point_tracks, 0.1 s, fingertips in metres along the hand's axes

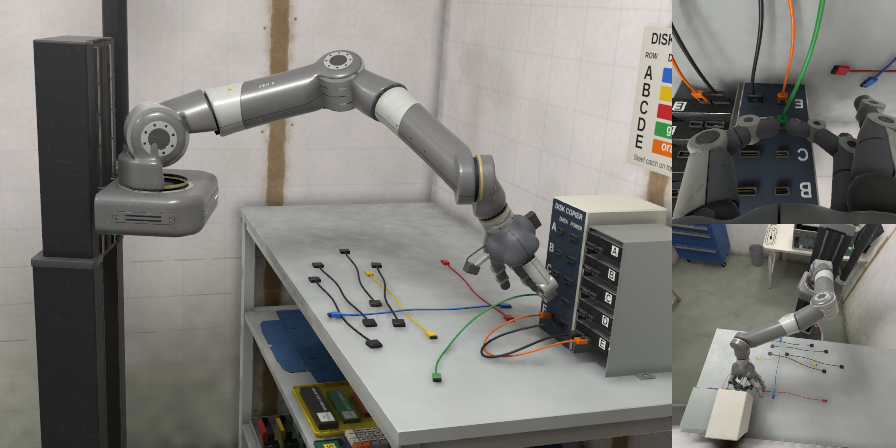R 389 128 1602, 53 75 41, -29 -30 91, 7, tips 0 -18 158, 30 99 175, 0 13 160, -30 95 176. Base. Camera 613, 5 -97 -26
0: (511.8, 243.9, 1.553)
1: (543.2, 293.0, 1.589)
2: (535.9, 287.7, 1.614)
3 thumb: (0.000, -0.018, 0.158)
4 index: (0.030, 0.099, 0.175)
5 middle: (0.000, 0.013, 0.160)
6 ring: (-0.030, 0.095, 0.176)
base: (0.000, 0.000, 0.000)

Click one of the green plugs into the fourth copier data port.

0: (512.5, 244.0, 1.554)
1: (542.8, 292.3, 1.594)
2: (537.4, 288.4, 1.612)
3 thumb: (0.000, -0.009, 0.153)
5 middle: (0.000, -0.001, 0.152)
